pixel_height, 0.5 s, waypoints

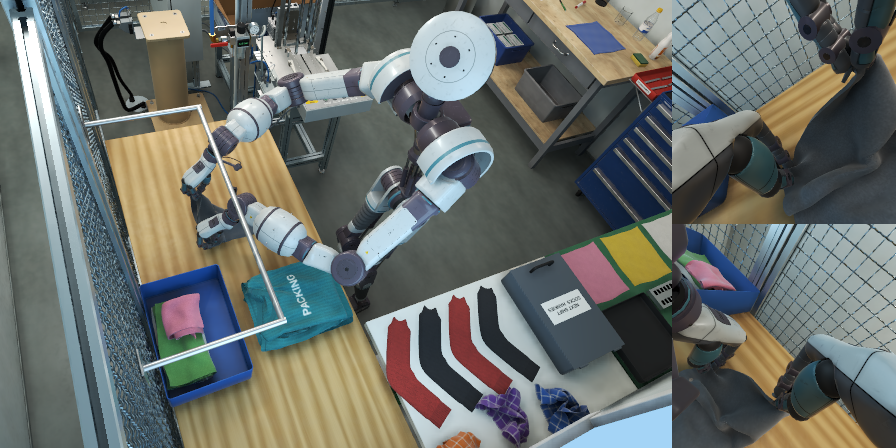R -244 1534 1089, -8 100 2, -76 -4 -65, 0, tips 20 46 153, 31 61 155, 7 64 155. L -174 1646 953, 1 100 0, 91 -1 42, 1, tips 23 -45 154, 31 -65 155, 5 -67 155. Base. Camera 1669, 16 82 55, 98 -19 0

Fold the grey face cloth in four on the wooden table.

R195187151493509497500t505533486i498480490m500489494 L212236072498506505499t503465486i498524489m501512494 B500500500
